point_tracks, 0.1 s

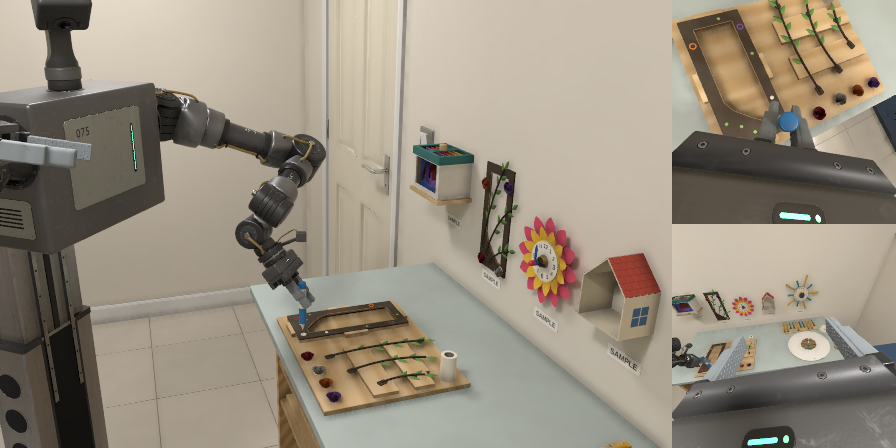R -310 -82 734, 96 11 26, 24 17 -96, 110. L -68 183 1479, 60 80 8, -29 31 -90, 17. Base. Camera 770, 0 -94 -33
0: (-40.8, 138.3, 0.703)
1: (81.1, 150.1, 0.796)
2: (62.6, 157.2, 0.672)
10: (275.8, 259.7, 1.470)
11: (303.7, 303.1, 1.462)
12: (308.9, 296.6, 1.496)
base: (0.000, 0.000, 0.000)

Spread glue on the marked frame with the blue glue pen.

0: (-41.5, 139.4, 0.702)
1: (80.6, 151.0, 0.795)
2: (62.0, 158.5, 0.671)
10: (275.0, 256.0, 1.485)
11: (303.0, 298.3, 1.481)
12: (307.3, 292.9, 1.509)
